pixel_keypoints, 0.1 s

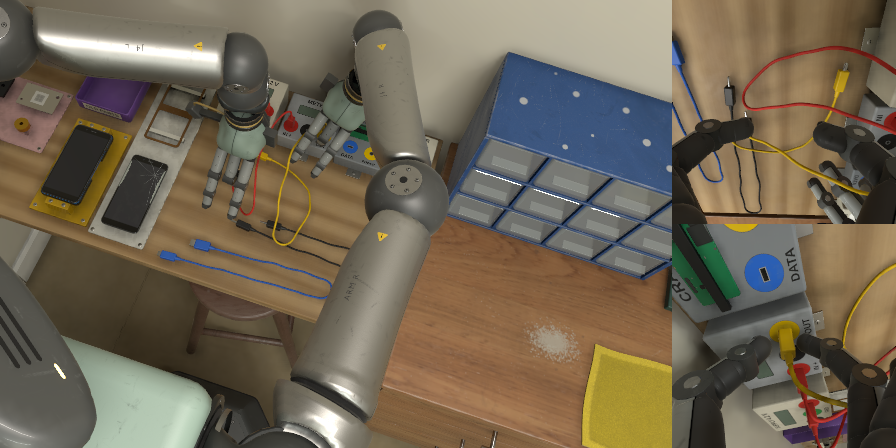R -13 -174 1216, -34 31 89, -46 76 -45, 19, tips 0 -19 144, 23 93 136, 0 18 146, -23 93 136. L -154 -106 1135, -10 40 91, 39 -83 40, 43, tips 0 31 130, 23 -102 129, 0 -30 132, -23 -102 130. Base. Camera 1126, 9 -37 -92

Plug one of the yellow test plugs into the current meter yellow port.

R515304480500331487483369478t500487501i500509493m500513500r500509493 L412351507424381510402437501t500511511i500500500m500489511r500500500 B500500500
